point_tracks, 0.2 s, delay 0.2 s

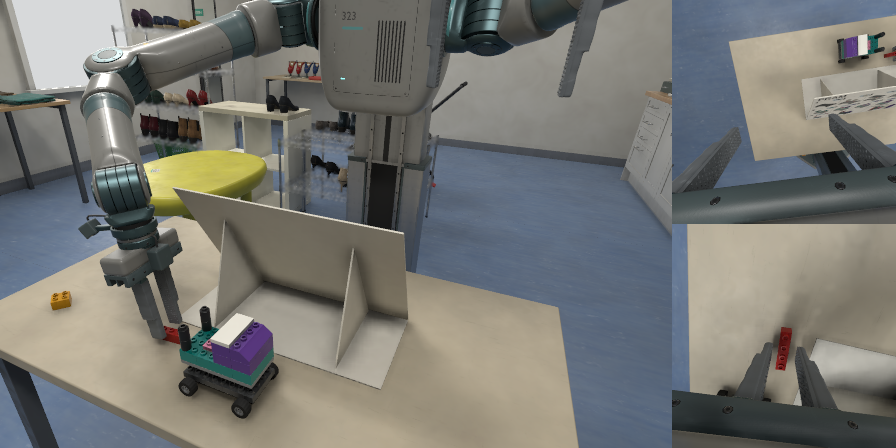R -310 183 718, 10 92 38, 30 -39 87, 34. L 179 -160 439, -3 91 42, -92 -19 34, 128. Base. Camera 1249, 3 -91 -42
0: (146.7, 265.3, 0.672)
1: (155.2, 332.3, 0.695)
2: (175.1, 314.3, 0.741)
10: (520.2, -49.3, 0.389)
11: (429.2, 75.3, 0.465)
12: (570.0, 84.0, 0.414)
base: (0.000, 0.000, 0.000)

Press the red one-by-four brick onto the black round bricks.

0: (147.8, 272.1, 0.677)
1: (156.2, 338.6, 0.699)
2: (176.1, 320.3, 0.745)
10: (520.2, -49.3, 0.388)
11: (429.1, 75.4, 0.464)
12: (570.0, 84.1, 0.414)
